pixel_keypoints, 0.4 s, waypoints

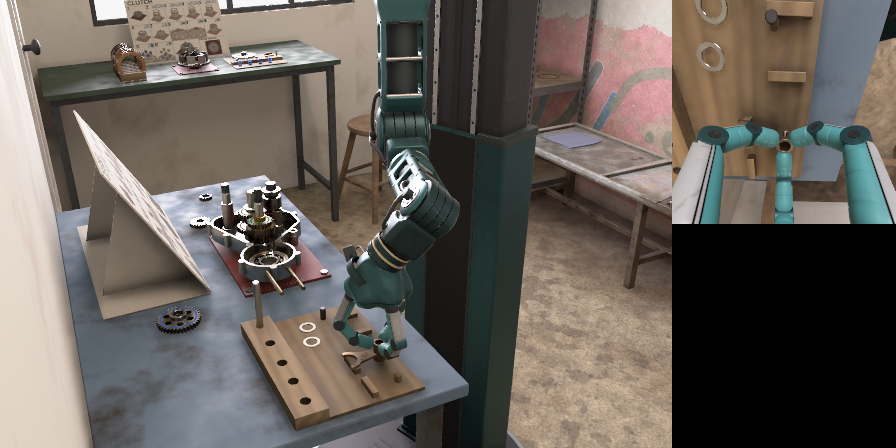R 65 189 1051, 3 90 43, 100 1 -8, 16, tips 0 -15 137, 14 8 137, -15 9 137. Base. Camera 1451, -3 -90 -43

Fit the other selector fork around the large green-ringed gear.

R541574496534675496548676497t500505494i489494492m511494492 B500500500
